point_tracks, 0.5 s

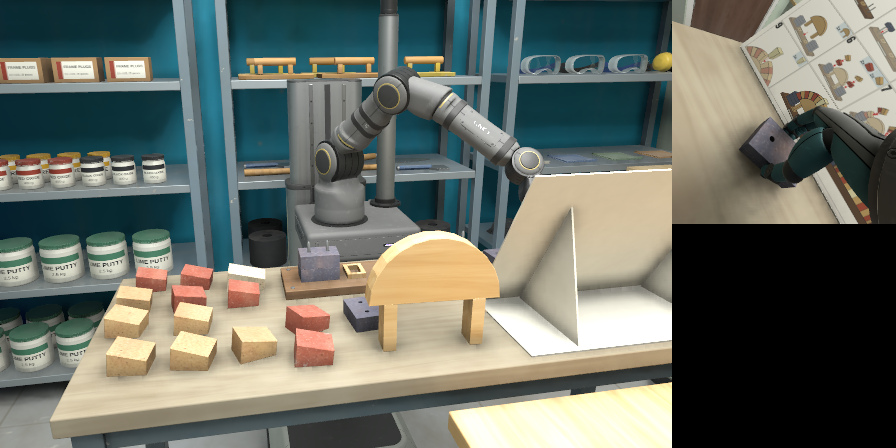R 451 86 1036, 1 95 30, 53 25 -81, 44, tips 13 11 105, 17 67 105, 3 68 105. Base. Camera 423, -1 -95 -30
0: (569.6, 208.4, 1.000)
1: (548.1, 261.6, 1.062)
2: (576.8, 271.8, 1.010)
3: (0.013, 0.011, 0.105)
4: (0.017, 0.067, 0.105)
5: (0.003, 0.068, 0.105)
base: (0.000, 0.000, 0.000)

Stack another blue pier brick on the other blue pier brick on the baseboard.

0: (572.6, 185.9, 0.987)
1: (553.9, 242.2, 1.043)
2: (576.4, 249.3, 1.003)
3: (0.015, 0.038, 0.098)
4: (0.017, 0.048, 0.101)
5: (0.003, 0.056, 0.103)
